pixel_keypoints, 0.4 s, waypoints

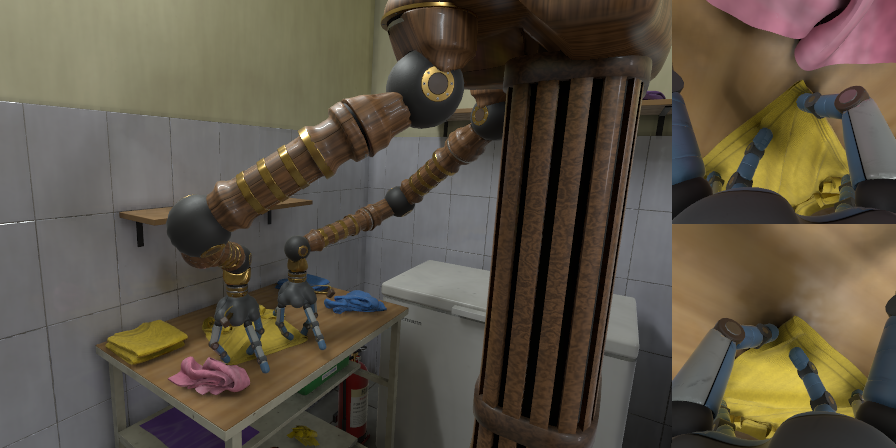R -126 354 1277, -2 98 18, -81 9 -59, 27, tips 0 -23 179, 146 0 157, 0 23 178, -147 0 157. L -283 374 1139, -3 98 18, -74 10 -66, 52, tips 0 36 179, 146 0 157, 0 -36 179, -146 0 157. Base. Camera 592, 3 -98 -17

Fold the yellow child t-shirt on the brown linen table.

R459611497464660495454665501t500508500i501500500m500493501r500500500 L401633500390699498415685503t500504502i500500500m501499501r500500501 B500500500
